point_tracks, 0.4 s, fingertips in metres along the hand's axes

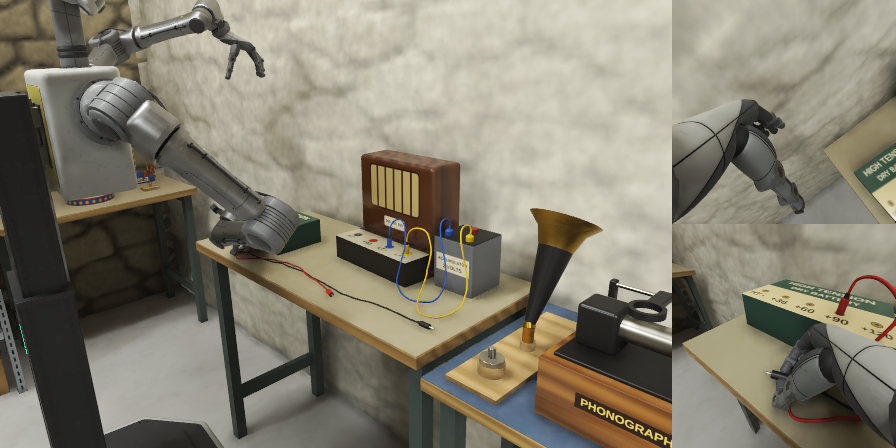R -304 87 1724, -38 75 54, 54 -29 79, 2, tips 17 37 122, 19 62 124, 7 47 80, -11 43 71. L -309 -510 1859, 5 95 31, -82 21 -53, 104, tips 9 10 133, 25 -112 135, 7 -113 135, -11 -113 131. Base. Camera 610, -5 -95 -31
0: (250.2, 221.8, 1.660)
1: (236.7, 251.5, 1.716)
2: (241.3, 249.3, 1.733)
3 thumb: (0.017, 0.037, 0.122)
4 index: (0.019, 0.062, 0.124)
5 middle: (0.007, 0.047, 0.080)
6 ring: (-0.011, 0.043, 0.071)
10: (240.9, 36.4, 1.822)
11: (227.6, 74.8, 1.827)
12: (260.6, 72.3, 1.892)
13 thumb: (0.009, 0.010, 0.133)
14 index: (0.025, -0.112, 0.135)
15 middle: (0.007, -0.113, 0.135)
16 ring: (-0.011, -0.113, 0.131)
base: (0.000, 0.000, 0.000)

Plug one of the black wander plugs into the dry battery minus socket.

0: (250.0, 222.8, 1.660)
1: (236.6, 252.5, 1.716)
2: (241.0, 250.3, 1.732)
3 thumb: (0.021, 0.065, 0.109)
4 index: (0.025, 0.036, 0.107)
5 middle: (0.007, 0.047, 0.076)
6 ring: (-0.011, 0.043, 0.066)
